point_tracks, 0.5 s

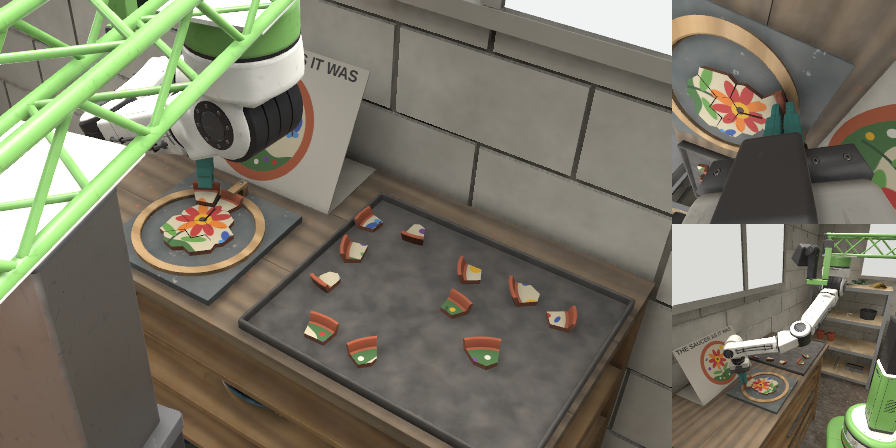R -265 -89 1781, -2 87 48, 5 -48 87, 7. Base. Camera 1970, 1 -77 -63
0: (201.8, 124.8, 1.723)
1: (203.7, 182.5, 1.769)
2: (206.2, 176.6, 1.793)
base: (0.000, 0.000, 0.000)

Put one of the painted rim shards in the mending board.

0: (203.9, 128.4, 1.734)
1: (205.7, 185.9, 1.777)
2: (207.5, 182.1, 1.795)
